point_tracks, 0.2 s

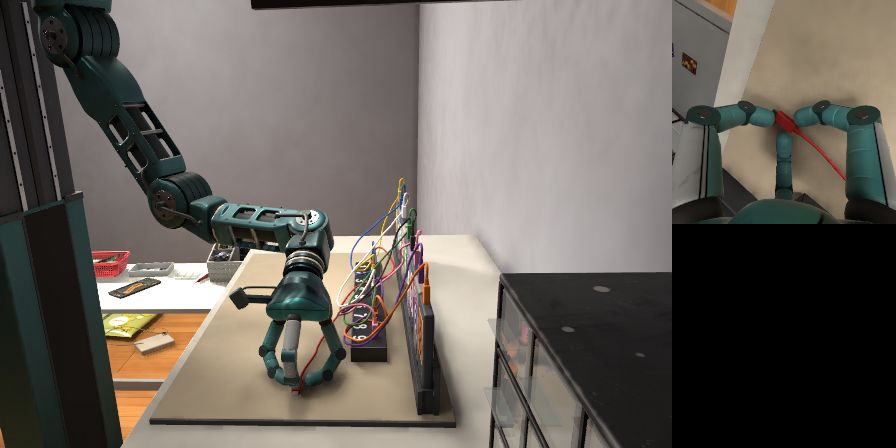R -55 230 737, -3 98 -19, 12 19 97, 25, tips 0 -21 136, 18 10 137, -18 11 137. Base. Camera 436, -3 -96 -27
0: (299.6, 299.9, 0.760)
1: (292.8, 387.5, 0.715)
2: (299.0, 383.9, 0.759)
3: (0.000, -0.021, 0.136)
4: (0.018, 0.010, 0.137)
5: (-0.018, 0.011, 0.137)
base: (0.000, 0.000, 0.000)

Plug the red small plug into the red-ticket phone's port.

0: (299.6, 301.8, 0.761)
1: (293.0, 389.4, 0.716)
2: (299.1, 385.7, 0.760)
3: (0.000, -0.020, 0.137)
